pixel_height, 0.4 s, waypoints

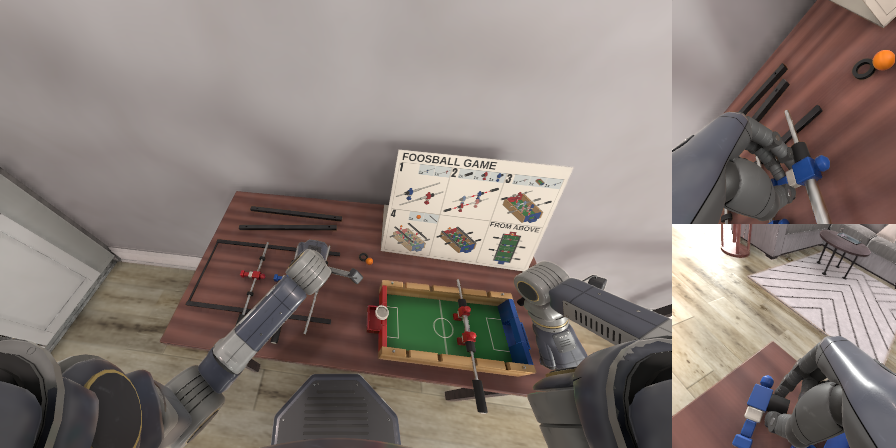R 514 655 117, 33 94 8, 24 0 -97, 7, tips 15 28 125, 16 56 125, 6 44 67, -10 40 60, -20 38 54. L -60 653 338, -17 99 3, -13 0 -99, 6, tips 9 -34 124, 25 -55 125, 5 -55 123, -10 -42 57, -21 -38 54. Base. Head 0 53. Camera 701, 0 80 60, 100 0 0

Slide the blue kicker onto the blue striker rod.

R553352043503500500493t501509498i501492497m500500500r500500500l500501500 L315266048500500500494t513462482i495517493m500513494r500500500l500500500 B500500500
